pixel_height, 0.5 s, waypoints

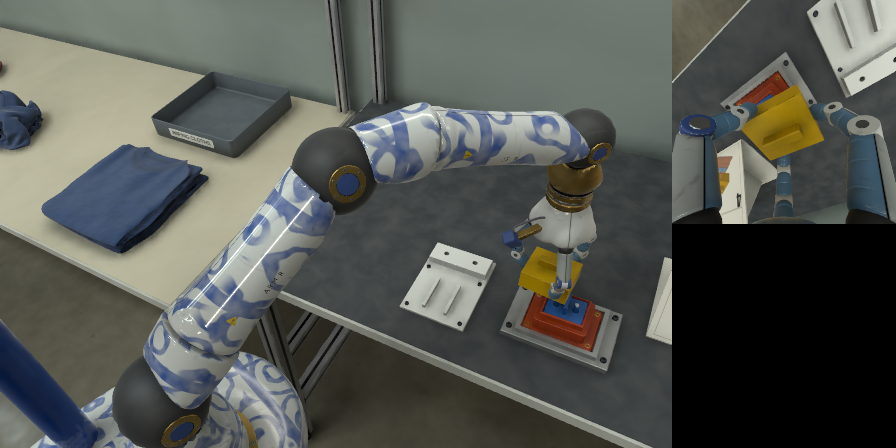R 267 686 568, 0 100 0, 10 0 99, 67, tips 0 -42 146, 34 21 146, -37 21 146. Base. Camera 810, -7 69 72, 99 10 0

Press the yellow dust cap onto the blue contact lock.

R571284109500490499486t500523494i476486491m527481490 B500500500
